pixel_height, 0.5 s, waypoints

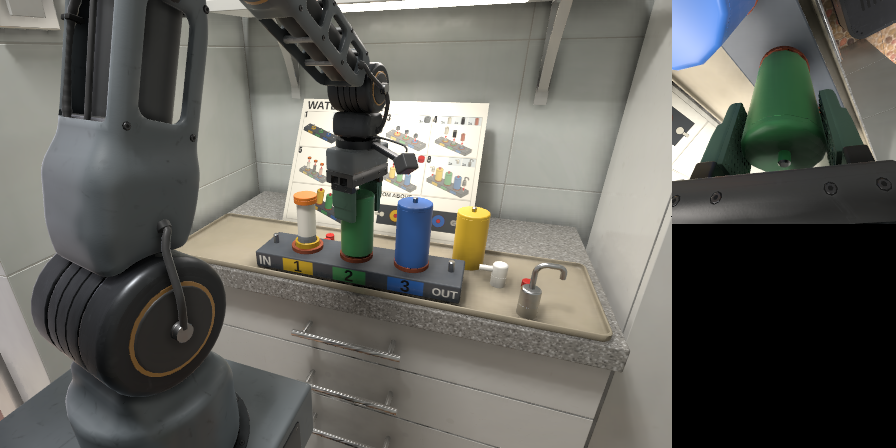R 32 234 599, 0 100 0, -65 0 -76, 55. Camera 364, -1 40 91, 100 2 0

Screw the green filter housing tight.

R356206129500635500510
